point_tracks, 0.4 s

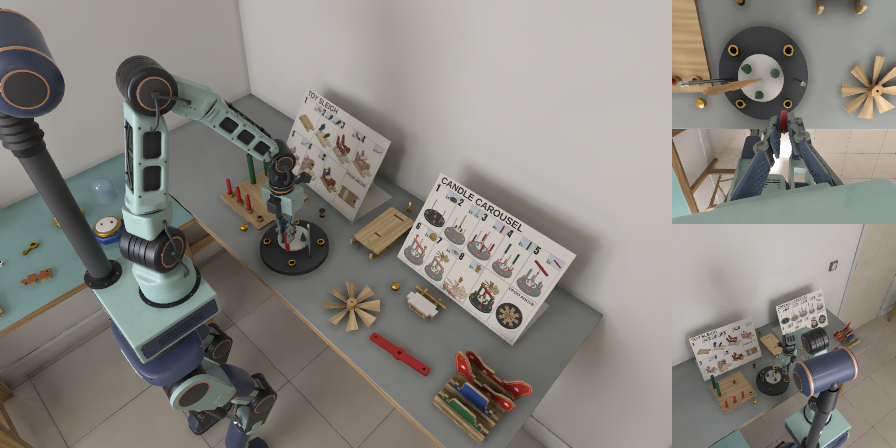R -141 30 1335, -1 69 73, 86 37 -34, 12. Base. Camera 1148, 0 -69 -73
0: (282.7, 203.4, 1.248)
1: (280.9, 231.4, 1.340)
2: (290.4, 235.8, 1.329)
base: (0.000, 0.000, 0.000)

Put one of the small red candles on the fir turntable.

0: (286.4, 213.9, 1.271)
1: (285.4, 241.2, 1.363)
2: (293.5, 245.1, 1.352)
